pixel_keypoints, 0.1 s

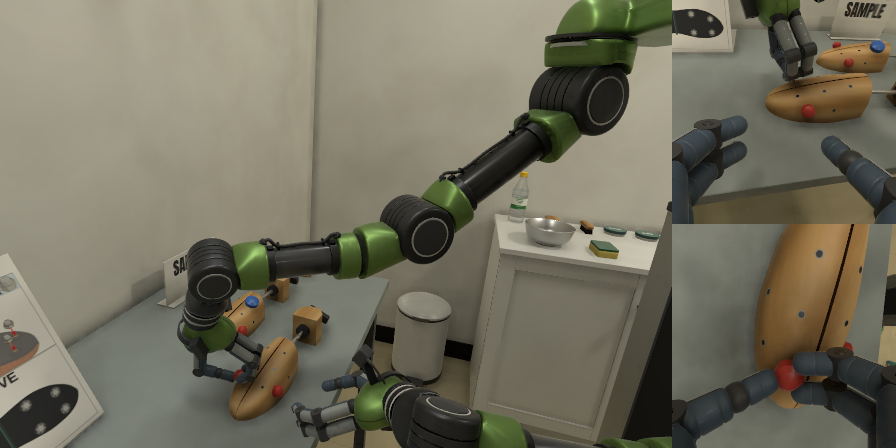R -171 275 742, 36 83 43, 93 -28 -24, 8, tips 0 -12 127, 12 15 129, -12 12 129. L -29 270 643, -81 22 55, 50 -24 83, 59, tips 0 39 145, 12 -37 146, -12 -37 146. Base. Camera 543, 5 -95 -32

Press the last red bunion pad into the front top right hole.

R372662505400736503410732506t500515490i500485492m500490495 L548762500494738503465787497t500500500i500500500m500500500 B500500500
